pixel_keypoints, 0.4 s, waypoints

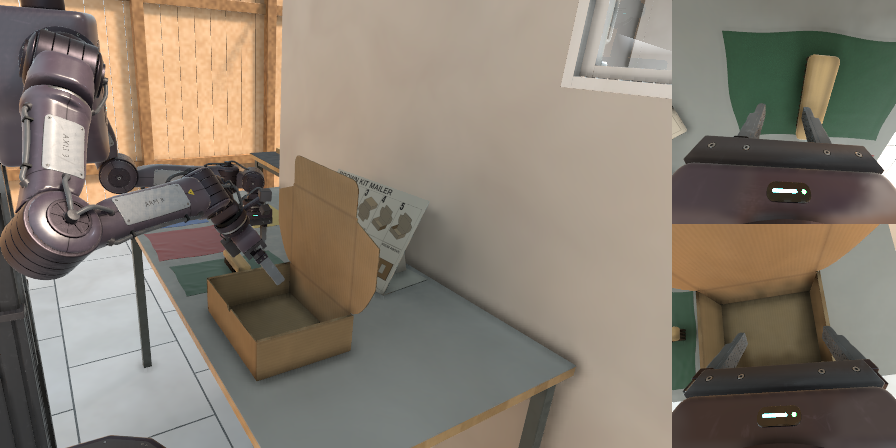R -149 93 1044, 45 71 55, 47 33 -82, 110. L -257 66 1472, -6 94 35, -88 11 -47, 53. Base. Camera 1461, 6 -94 -34

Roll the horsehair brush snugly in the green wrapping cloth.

R401504500 L436486530426541531444536527 B500499500
